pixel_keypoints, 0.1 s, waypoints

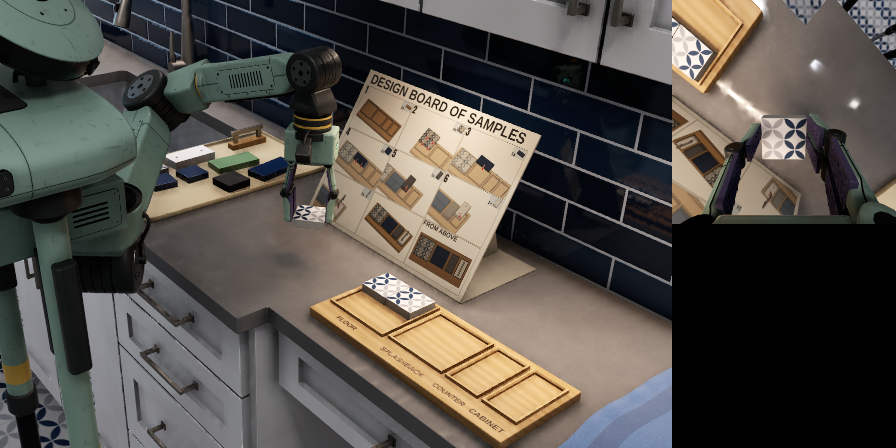R -45 -24 1494, -4 91 40, -99 -10 13, 55. Base. Camera 1681, 3 -89 -46

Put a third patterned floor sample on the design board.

R484391479499497476463487482 B500500500
